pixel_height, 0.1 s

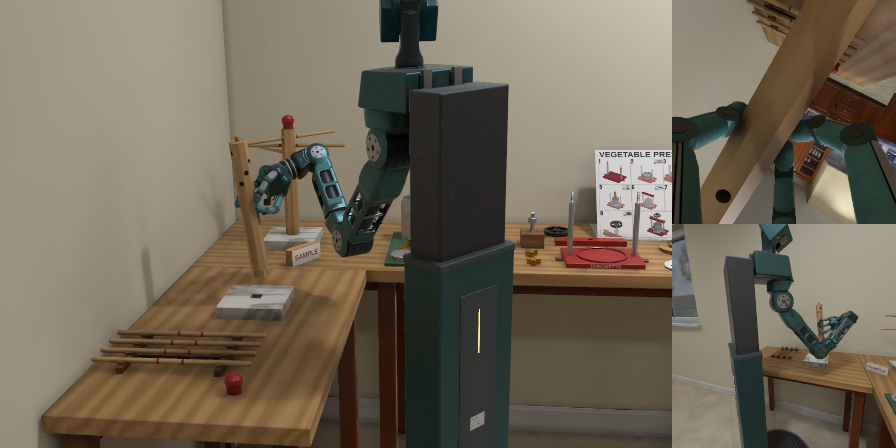R -220 502 2021, -39 35 -85, 91 -1 -42, 30, tips 0 -45 153, 11 6 145, -10 6 143. Base. Camera 778, -1 27 96, 100 3 0

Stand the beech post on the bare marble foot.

R256206273491490508485t500538487i489494493m509495496 B500500500
